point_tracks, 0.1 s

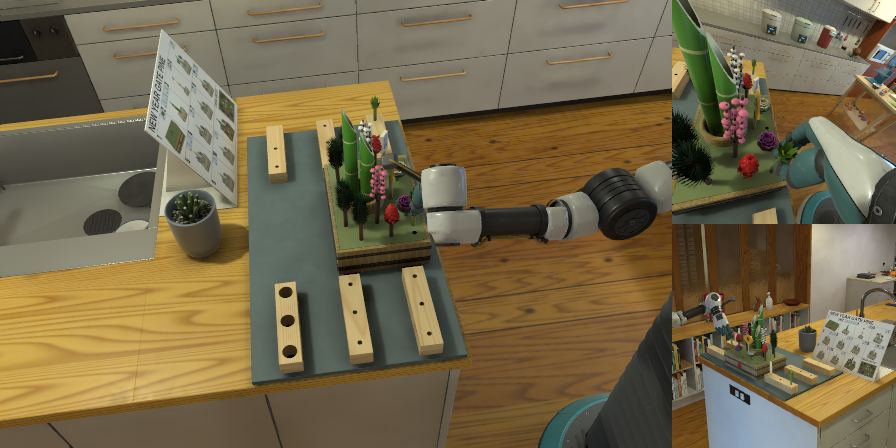R 162 -33 1213, -24 55 80, 42 -69 60, 0, tips 15 38 124, 24 54 126, 6 50 123, -10 43 56, -22 41 51. Base. Camera 1054, -6 -67 -74
0: (437.8, 169.6, 1.117)
1: (413.7, 209.8, 1.207)
2: (417.1, 203.2, 1.219)
3: (0.015, 0.038, 0.124)
4: (0.024, 0.054, 0.126)
5: (0.006, 0.050, 0.123)
6: (-0.010, 0.043, 0.056)
7: (-0.022, 0.041, 0.051)
base: (0.000, 0.000, 0.000)

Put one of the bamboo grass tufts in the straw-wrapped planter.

0: (437.0, 172.7, 1.119)
1: (413.4, 211.3, 1.212)
2: (417.6, 205.0, 1.223)
3: (0.017, 0.044, 0.122)
4: (0.022, 0.048, 0.123)
7: (-0.021, 0.041, 0.052)
